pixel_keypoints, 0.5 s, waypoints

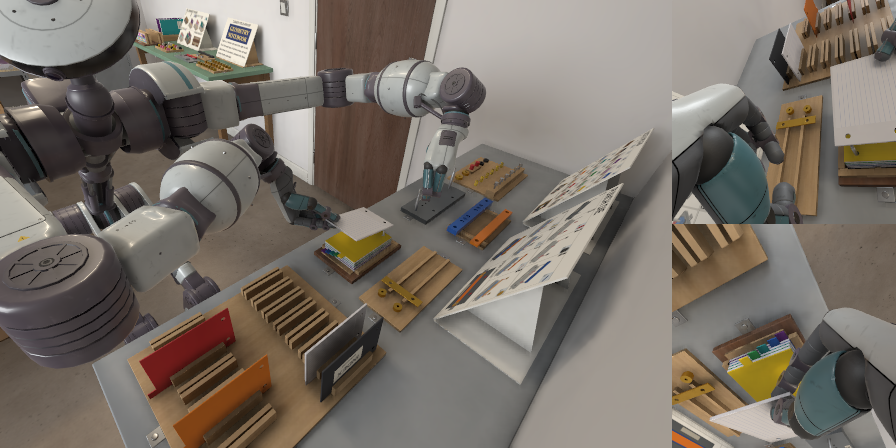R -10 -11 784, 95 32 -2, -19 60 78, 0, tips 22 50 153, 28 67 155, 9 56 79. L 229 -75 802, -6 79 62, 30 -58 76, 12, tips 24 -35 133, 26 -81 135, 8 -54 93. Base. Camera 584, 6 -78 -62

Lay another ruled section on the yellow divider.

R451468506498487506496494506t511520492i501480491m500500500 L602388500590451496589458503t500500500i500500500m500499499 B500500500
